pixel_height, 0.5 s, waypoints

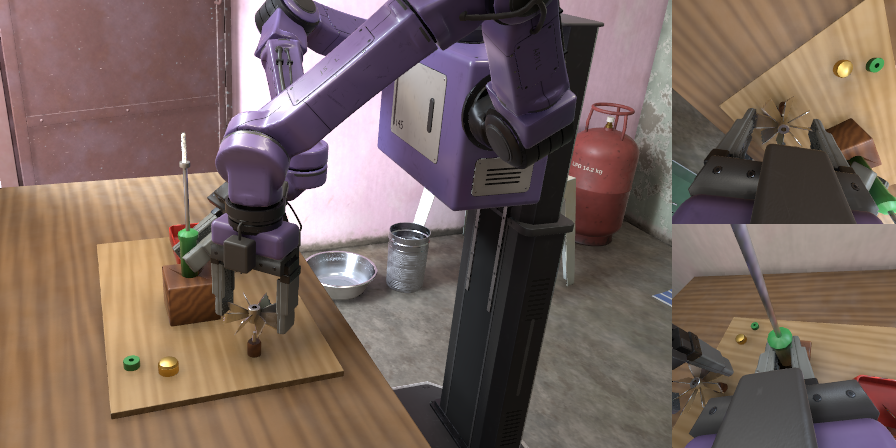R -179 424 808, -69 50 -53, -61 0 79, 21. L -79 448 711, -1 100 0, -91 -1 40, 77. Base. Camera 521, 2 41 91, 100 -5 0

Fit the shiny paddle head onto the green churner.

R189254097500500500479 L240168256500480499495 B500500500
